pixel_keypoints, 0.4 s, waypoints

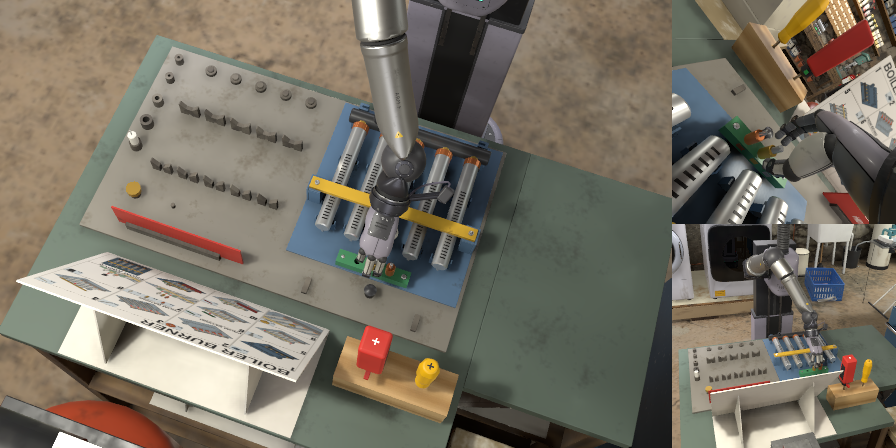R 69 59 1360, -10 41 91, -32 85 -41, 30, tips 13 18 105, 20 60 105, 5 61 105, -9 34 55. Base. Camera 1344, 3 -39 -92

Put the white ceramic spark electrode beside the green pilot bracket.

R521468473518493476508535474t500500500i500500500m501500500r500500500
